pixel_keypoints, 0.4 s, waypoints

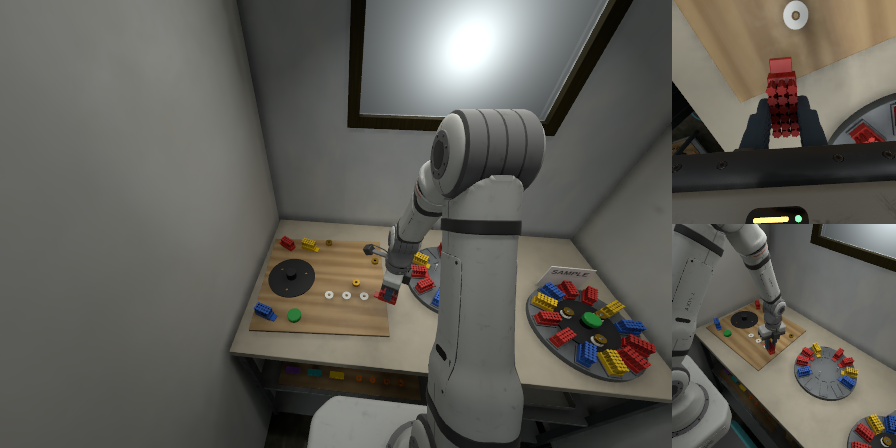R 163 209 801, -4 76 65, 38 -58 72, 25. Base. Camera 807, 0 -74 -67

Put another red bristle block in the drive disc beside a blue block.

R610549521596594522599582512
